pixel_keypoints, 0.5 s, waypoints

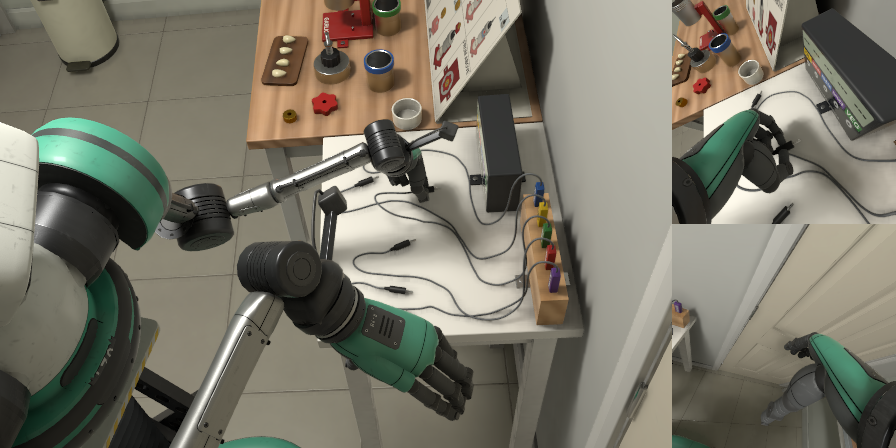R 75 158 836, 11 59 80, 96 15 -25, 96, tips 15 -12 123, 21 106 124, 4 106 125, -13 107 122, -28 104 102. L 163 -53 1423, 38 72 58, 1 62 -78, 0, tips 17 -37 105, 20 -58 107, 7 -45 63, -10 -43 56, -22 -42 51. Base. Camera 2025, -12 -59 -80

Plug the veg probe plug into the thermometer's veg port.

R563636500 L598381503618463502617453502t502492496i500508496m500500500r500500500l500500500 B500500500
